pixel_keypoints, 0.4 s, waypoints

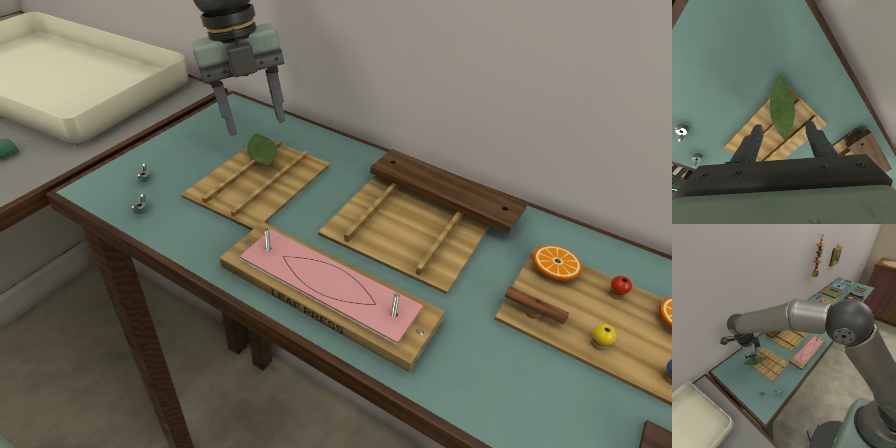R -117 -152 749, 16 82 55, 95 -29 15, 61. Camera 455, 3 -75 -66

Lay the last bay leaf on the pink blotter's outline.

R397226508392360508446339508
